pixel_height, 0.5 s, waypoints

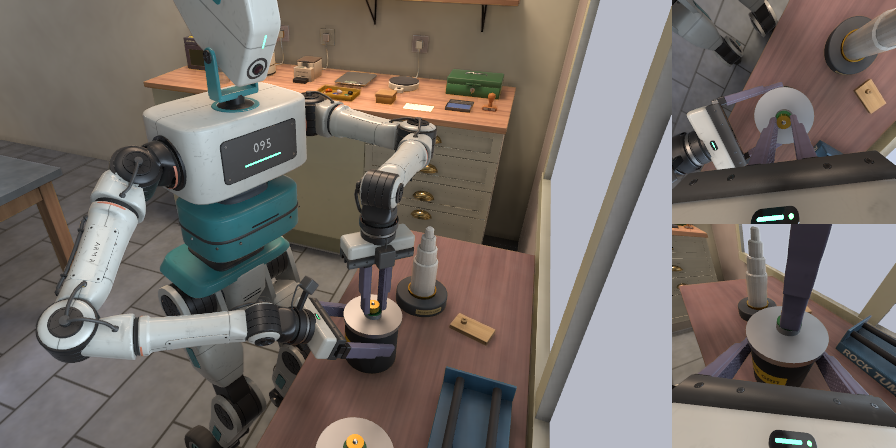R 76 709 709, 79 47 40, 45 0 -89, 109. L 77 633 706, 0 100 0, 94 0 33, 24. Base. Camera 779, 0 53 85, 100 0 0

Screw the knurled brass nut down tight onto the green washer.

R370330070500499500495 L373303146500502500515 B500500500
